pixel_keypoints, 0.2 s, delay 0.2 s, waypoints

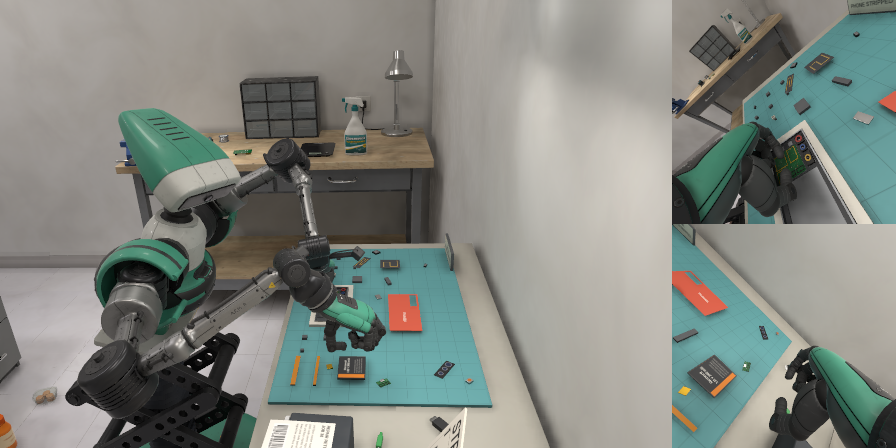R 35 235 985, 4 91 41, 99 -8 10, 16, tips 17 25 106, 17 69 107, 6 43 74, -10 40 66, -22 39 60. L -20 189 1406, 5 91 41, -6 41 -91, 7, tips 18 -31 106, 18 -63 108, 7 -43 74, -10 -40 66, -21 -39 60. Base. Camera 752, -4 -91 -40

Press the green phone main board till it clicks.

R516605500509689500525686499t500500500i500500500m500499500r500500501l501500499 L488550503491615500492605505t500500500i500500500m500500499r500500499l500500500 B500499500
